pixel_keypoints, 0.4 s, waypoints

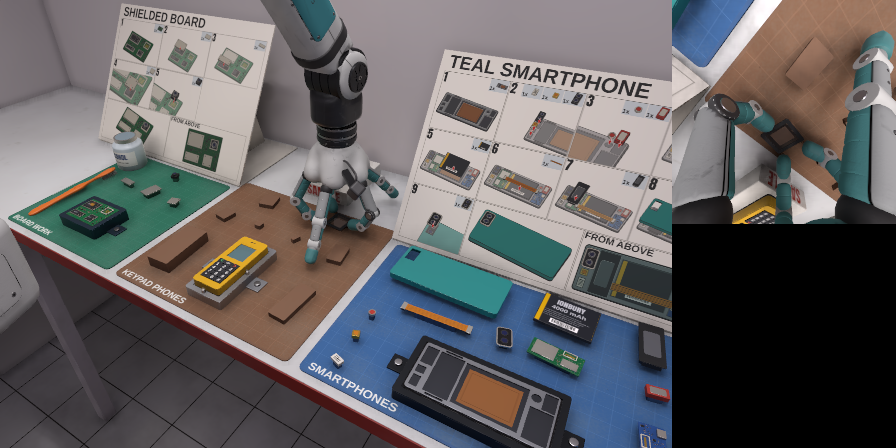R 3 -4 802, 1 81 58, -78 -35 51, 45, tips 0 -31 133, 110 -35 132, 18 24 133, -18 24 133, -113 -36 129. Camera 472, -1 -81 -58

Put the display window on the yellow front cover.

R500401502515506503487487500t500501500i504499496m497496500r502498500l500500500
